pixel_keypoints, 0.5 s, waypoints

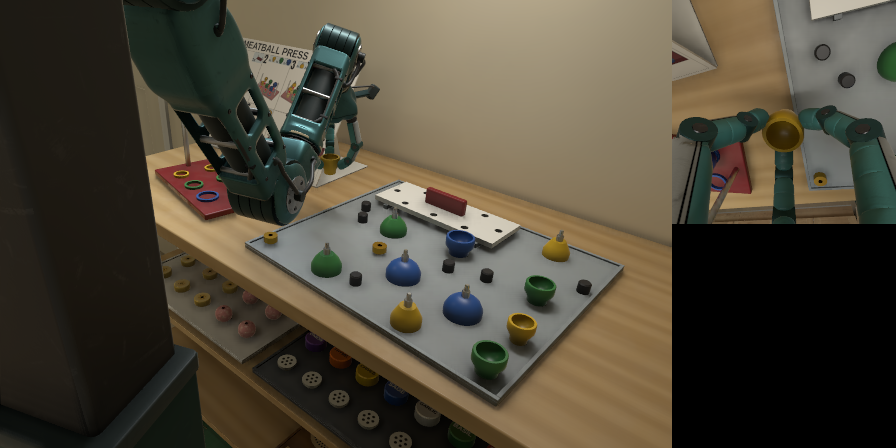R -11 -127 985, -4 82 58, 6 58 -81, 32, tips 0 -25 152, 21 12 152, -21 12 152. Base. Camera 468, 3 -88 -47

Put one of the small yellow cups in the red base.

R415301606413375590417387606t500512495i484491492m517490492 B500500500
